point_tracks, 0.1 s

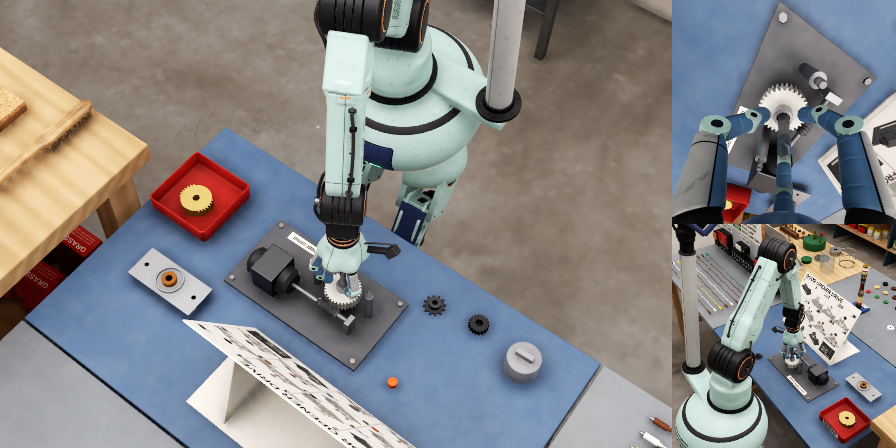R 14 104 1874, 1 55 83, -60 67 -44, 37, tips 0 -26 146, 23 13 146, -23 13 146. Base. Camera 1711, 0 -55 -84
0: (342.2, 244.1, 1.774)
1: (351.2, 267.8, 1.886)
2: (333.1, 288.6, 1.861)
3: (0.000, -0.026, 0.146)
4: (0.023, 0.013, 0.146)
5: (-0.023, 0.013, 0.146)
base: (0.000, 0.000, 0.000)

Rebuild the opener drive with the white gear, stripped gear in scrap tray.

0: (342.2, 234.4, 1.746)
1: (351.5, 258.8, 1.859)
2: (332.9, 280.1, 1.834)
3: (0.000, -0.027, 0.146)
4: (0.023, 0.014, 0.146)
